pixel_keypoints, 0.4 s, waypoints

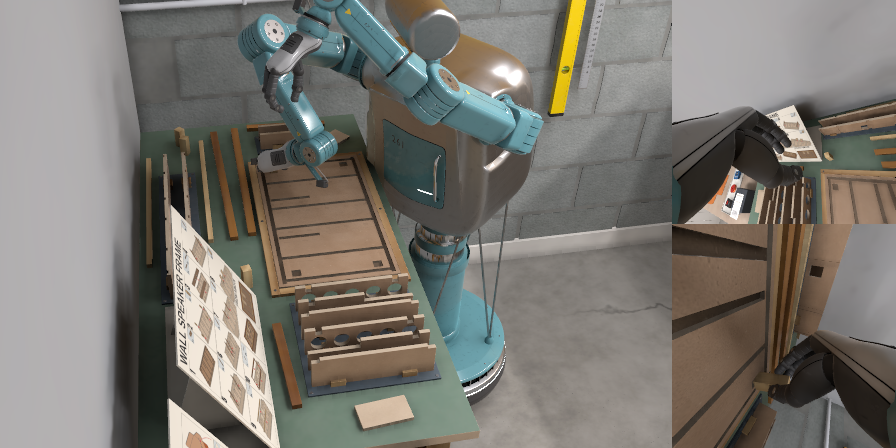R -165 -155 2094, -13 -6 99, -98 17 -11, 17, tips 15 31 125, 21 61 125, 5 63 125. L -100 -244 1620, -1 79 61, 71 -43 56, 32, tips 15 -23 125, 21 -70 125, 4 -70 125. Base. Camera 1197, 1 -79 -61

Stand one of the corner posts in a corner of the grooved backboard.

R442397504441406503433407503t501508498i500495499m500498500 L447230500457309499440320501t500500500i500500500m500500500 B500500500
